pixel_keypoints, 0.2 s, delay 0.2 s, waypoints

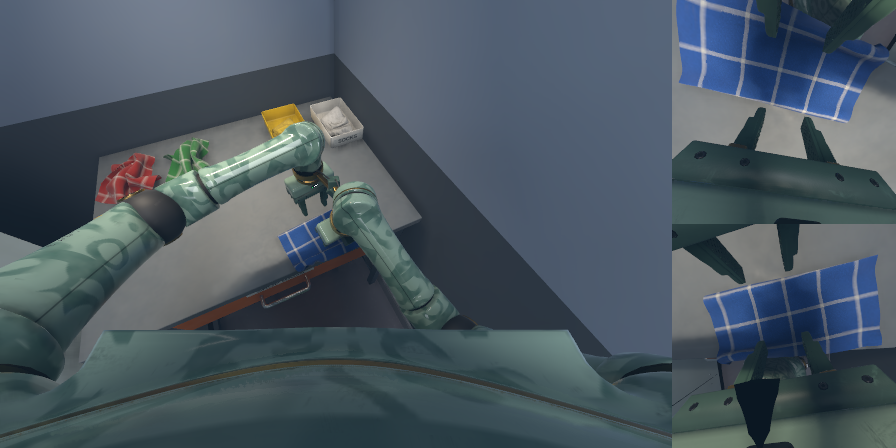R -2 23 580, -17 23 96, 85 -46 26, 48. L -60 -49 620, 2 53 85, -84 47 -27, 51. Base. Head 0 60. Camera 1384, 0 -50 -87

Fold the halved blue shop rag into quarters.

R508495499487521499509503499 L471427499466482500488464500 B507497477 E499500
